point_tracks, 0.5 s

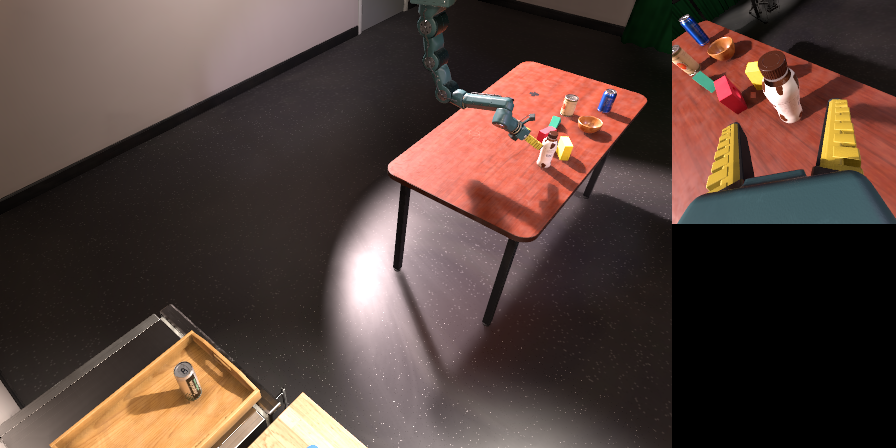R 908 -383 2232, 81 31 49, 17 68 -71, 92. Base. Camera 1437, -2 -72 -69
0: (517.2, 128.4, 2.173)
1: (528.2, 132.3, 2.272)
2: (539.6, 146.0, 2.192)
base: (0.000, 0.000, 0.000)

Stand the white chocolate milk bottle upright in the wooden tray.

0: (521.6, 131.2, 2.188)
1: (532.4, 134.8, 2.286)
2: (543.8, 148.5, 2.206)
